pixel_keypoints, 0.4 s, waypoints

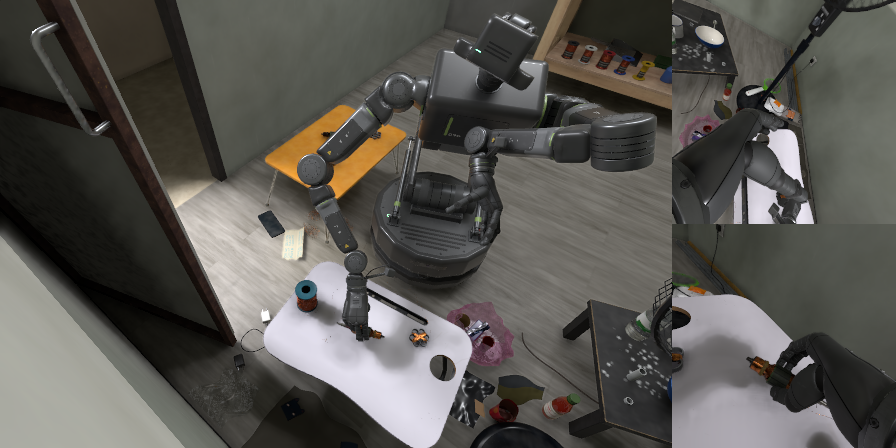R 89 331 1132, 16 80 58, -17 60 -78, 28, tips 15 23 124, 23 67 125, 6 65 126, -10 42 56, -22 42 51. L 326 3 898, -66 74 -9, -75 -66 4, 96, tips 15 12 123, 21 -106 124, 4 -106 125, -13 -107 122, -28 -104 102. Camera 1401, 1 -64 -77

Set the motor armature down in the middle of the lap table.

R522626524527657516526670527t505534488i499485496m499484493r500499500l501499500 L661447500
